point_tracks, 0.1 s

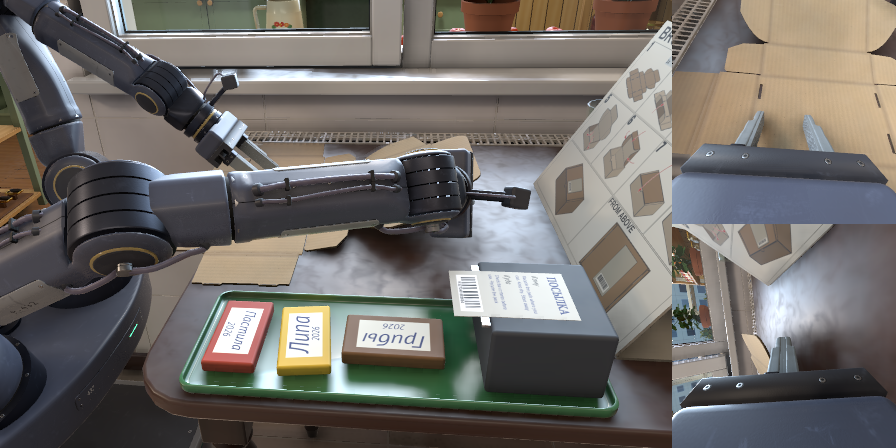R 189 -38 810, 41 1 91, -2 100 0, 0. L -121 -88 976, 75 60 26, -8 48 -87, 56. Base. Camera 410, -3 -88 -48
0: (446.5, 192.3, 0.700)
1: (465.3, 190.2, 0.810)
2: (465.1, 204.0, 0.810)
10: (210.1, 128.2, 0.945)
11: (261.5, 181.9, 0.943)
12: (269.8, 164.2, 1.010)
base: (0.000, 0.000, 0.000)

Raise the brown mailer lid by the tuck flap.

0: (433.9, 150.4, 0.679)
1: (455.5, 156.3, 0.788)
2: (455.4, 170.6, 0.788)
10: (210.9, 131.6, 0.948)
11: (261.0, 186.2, 0.948)
12: (269.2, 168.4, 1.015)
